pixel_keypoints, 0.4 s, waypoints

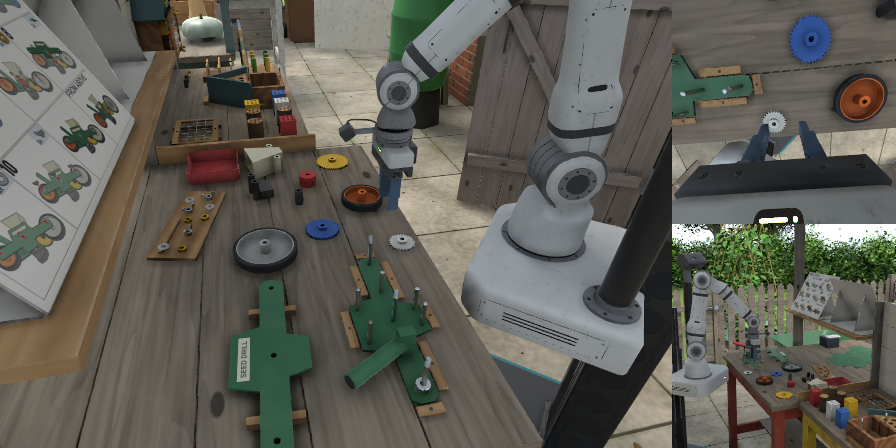R 105 -53 887, 0 82 57, -21 -56 80, 42. Base. Camera 568, 0 -82 -57

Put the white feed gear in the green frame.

R556376499557471499547447499 B463500500
